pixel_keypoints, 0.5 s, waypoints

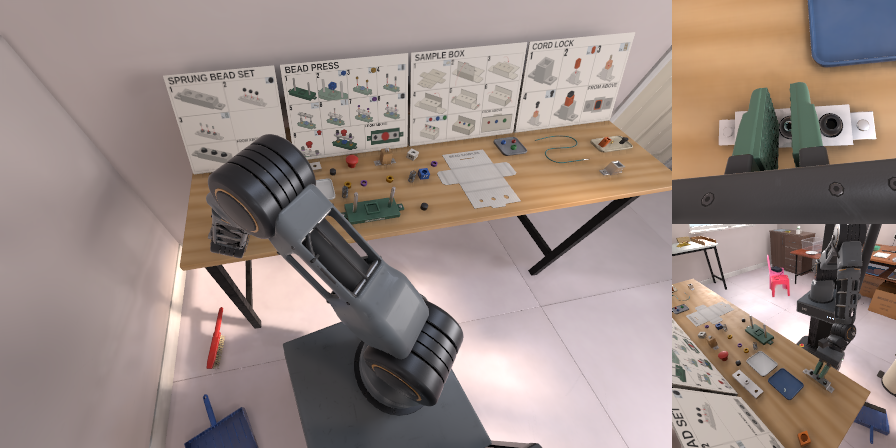R -276 -20 815, -21 -30 93, 97 -21 15, 13. Camera 703, 0 -58 -81

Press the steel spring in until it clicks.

R397507495398488497407485495
